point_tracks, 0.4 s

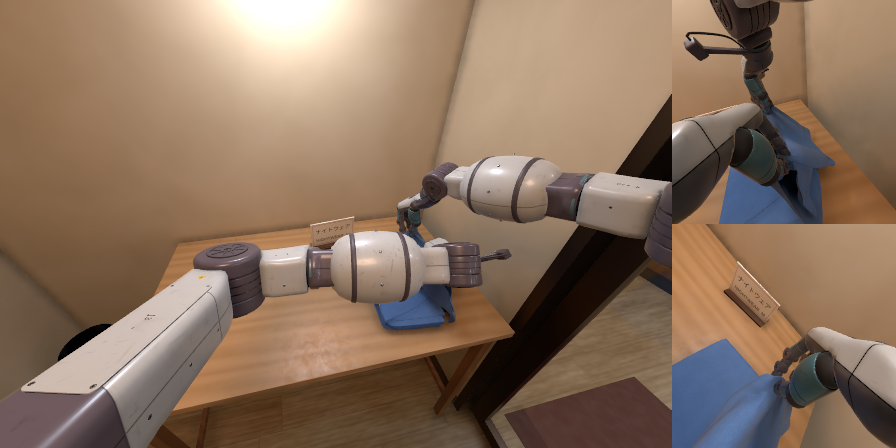R 272 26 891, 19 84 51, -43 -40 81, 0, tips 27 52 152, 40 70 155, 6 64 152. L 320 139 727, 37 64 68, 23 64 -73, 0, tips 19 -52 151, 27 -71 155, 6 -69 153. Base. Head 0 35. Camera 733, 0 -81 -58
0: (408.9, 201.0, 0.830)
1: (411.9, 231.4, 0.883)
2: (408.2, 229.1, 0.899)
3: (0.027, 0.052, 0.152)
4: (0.040, 0.070, 0.155)
5: (0.006, 0.064, 0.152)
10: (440.0, 246.8, 0.646)
11: (445.0, 272.7, 0.720)
12: (441.3, 267.4, 0.735)
13: (0.019, -0.052, 0.151)
14: (0.027, -0.071, 0.155)
15: (0.006, -0.069, 0.153)
base: (0.000, 0.000, 0.000)
head: (0.002, 0.620)

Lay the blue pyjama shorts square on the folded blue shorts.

0: (401.4, 207.5, 0.838)
1: (404.0, 237.4, 0.892)
2: (400.5, 234.9, 0.908)
3: (0.026, 0.080, 0.139)
4: (0.029, 0.047, 0.145)
5: (0.006, 0.058, 0.149)
10: (431.6, 253.6, 0.655)
11: (435.2, 279.5, 0.729)
12: (431.7, 274.2, 0.743)
13: (0.025, -0.079, 0.138)
14: (0.029, -0.049, 0.145)
15: (0.006, -0.061, 0.149)
base: (0.000, 0.000, 0.001)
